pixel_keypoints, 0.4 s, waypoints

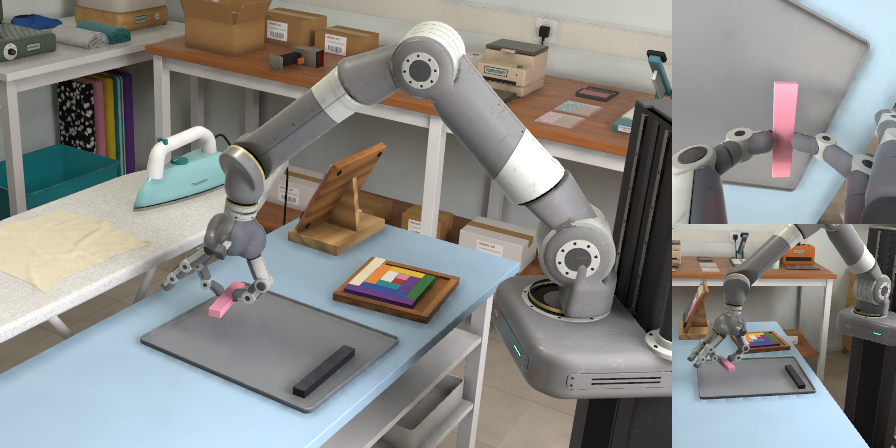R -208 137 1833, -18 89 42, -94 -28 19, 17, tips 0 -22 158, 30 111 168, 0 18 160, -30 111 168. Base. Camera 1698, 5 -92 -39

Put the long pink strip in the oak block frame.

R454503537449587536438584530t500501499i500500500m500498498r500500499 B500500500
